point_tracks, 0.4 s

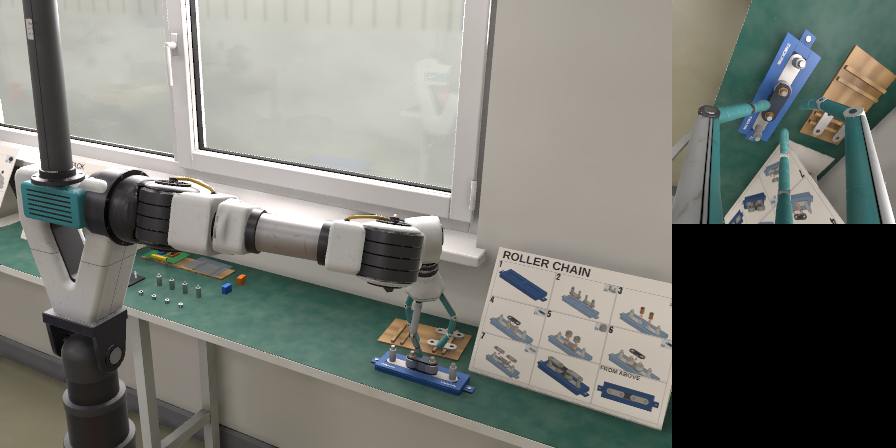R 206 279 1584, 7 88 47, 49 -44 75, 50, tips 0 -31 199, 27 16 200, -27 16 199. Base. Camera 893, 1 -94 -35
0: (424.0, 301.1, 1.527)
1: (418.4, 353.0, 1.558)
2: (430.2, 335.5, 1.610)
3: (0.000, -0.031, 0.199)
4: (0.027, 0.016, 0.200)
5: (-0.027, 0.016, 0.199)
base: (0.000, 0.000, 0.000)

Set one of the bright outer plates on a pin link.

0: (442.1, 283.1, 1.615)
1: (435.2, 334.2, 1.633)
2: (444.2, 320.2, 1.691)
